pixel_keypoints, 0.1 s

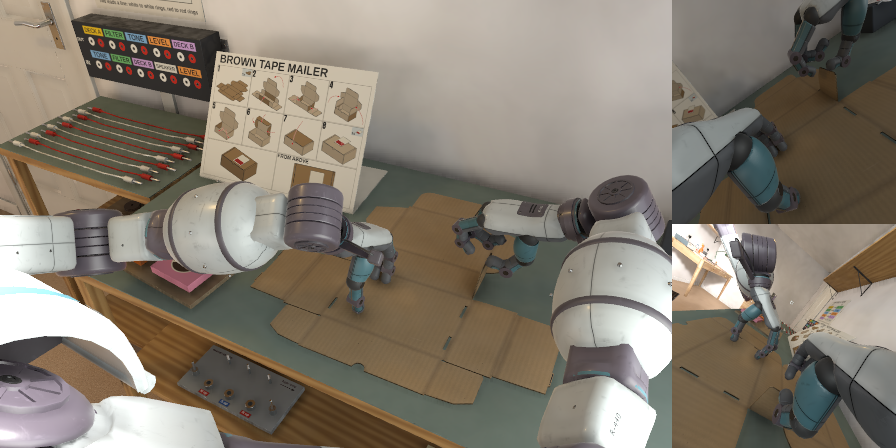R 249 61 975, -26 59 76, -80 -57 17, 8, tips 25 40 129, 26 84 135, 8 54 93. L 61 114 1001, 7 80 59, -52 53 -67, 66, tips 21 -15 153, 30 -101 155, 6 -101 154. Base. Camera 710, -6 -80 -59

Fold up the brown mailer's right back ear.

R648479543629560524612546528t502495505i500499501m500500500 L532521507523620508544579504t503499500i500500500m500497501 B500500500
